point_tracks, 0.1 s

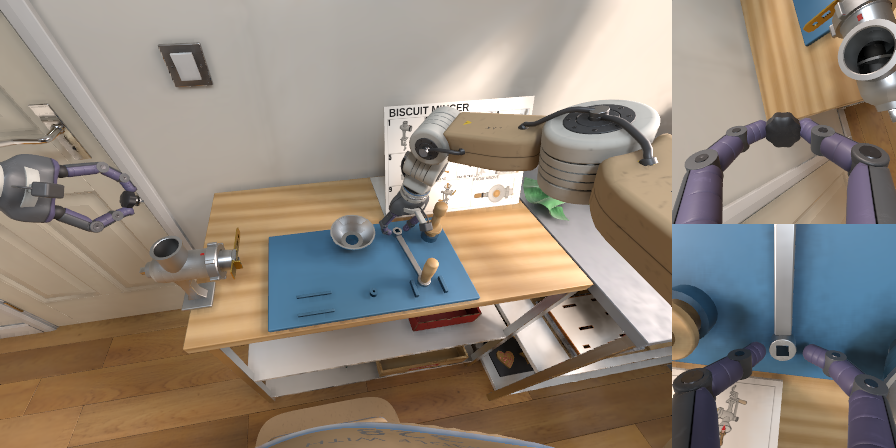R 164 13 714, -4 54 84, -96 20 -17, 32, tips 0 -24 146, 0 25 146. L -370 -43 473, 41 5 91, -8 100 -2, 23, tips 0 19 145, 0 -20 146. Base. Head -9 49. Camera 584, 0 -66 -75
0: (409.0, 200.2, 0.613)
1: (406.0, 226.0, 0.718)
2: (387.8, 230.1, 0.709)
3: (0.000, -0.024, 0.146)
4: (0.000, 0.025, 0.146)
10: (25.3, 187.0, 0.364)
11: (123.7, 210.9, 0.473)
12: (125.9, 186.6, 0.474)
13: (0.000, 0.019, 0.145)
14: (0.000, -0.020, 0.146)
base: (0.000, 0.000, 0.000)
head: (-0.159, 0.849)

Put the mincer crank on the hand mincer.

0: (408.1, 202.7, 0.621)
1: (404.0, 228.1, 0.726)
2: (388.2, 231.6, 0.718)
3: (0.000, -0.020, 0.146)
4: (0.000, 0.021, 0.146)
10: (25.2, 187.0, 0.364)
11: (124.1, 206.6, 0.473)
12: (125.6, 190.7, 0.473)
13: (0.000, -0.004, 0.134)
14: (0.000, 0.015, 0.127)
head: (-0.156, 0.849)
